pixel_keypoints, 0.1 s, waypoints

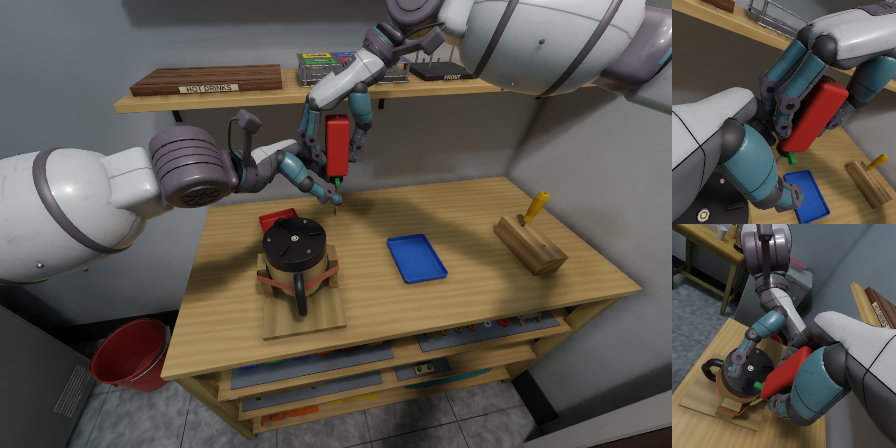R 1 -134 496, 0 75 66, -100 5 -6, 36, tips 22 30 153, 31 85 154, 7 86 154. L -10 -81 517, 82 37 44, 9 66 -74, 75, tips 21 -11 153, 30 -107 154, 6 -105 155. Base. Head -10 42. Camera 619, 0 -74 -67

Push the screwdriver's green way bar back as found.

R500289498510392498489394499t504539486i499474491m500486495 L440389516496453520492417509t500500500i500502500m500500500 B500500500 E499500
